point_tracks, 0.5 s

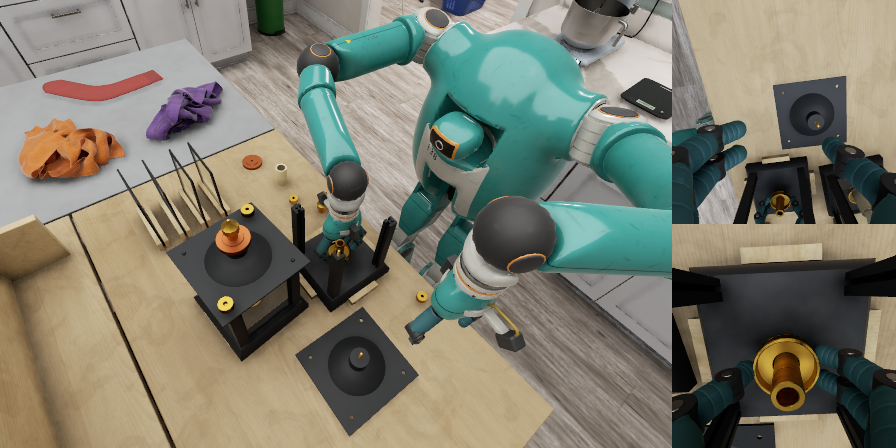R 6 61 832, -6 59 81, 78 -47 41, 48, tips 0 -32 145, 12 33 147, -12 33 146. L 153 149 530, -7 60 80, -89 33 -32, 64, tips 0 42 146, 12 -40 147, -12 -40 147. Base. Camera 770, 7 -59 -80
0: (341.6, 218.3, 0.735)
1: (325.8, 256.7, 0.818)
2: (348.8, 242.1, 0.845)
3: (0.000, -0.032, 0.145)
4: (0.012, 0.033, 0.147)
5: (-0.012, 0.033, 0.146)
10: (468.1, 287.0, 0.434)
11: (415.2, 335.9, 0.517)
12: (460.8, 312.1, 0.543)
13: (0.000, 0.042, 0.146)
14: (0.012, -0.040, 0.147)
15: (-0.012, -0.040, 0.147)
base: (0.000, 0.000, 0.000)

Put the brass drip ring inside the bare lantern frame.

0: (340.9, 224.1, 0.751)
1: (328.0, 259.7, 0.837)
2: (345.7, 248.3, 0.859)
3: (0.000, -0.020, 0.143)
4: (0.012, 0.023, 0.145)
5: (-0.012, 0.026, 0.145)
10: (468.1, 286.9, 0.434)
11: (415.2, 335.8, 0.517)
12: (460.9, 312.1, 0.544)
13: (0.000, 0.041, 0.146)
